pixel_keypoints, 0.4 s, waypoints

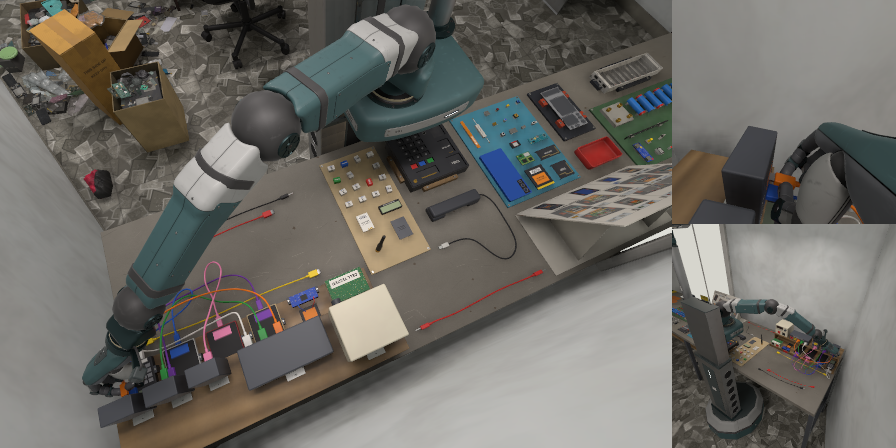R -405 326 669, 11 78 61, -98 19 -6, 0, tips 14 37 104, 19 56 108, 7 46 62. Base. Camera 1690, 3 -38 -93

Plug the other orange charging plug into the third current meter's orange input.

R260701492300749494286753493t507520489i505480485m500500500 B500500500
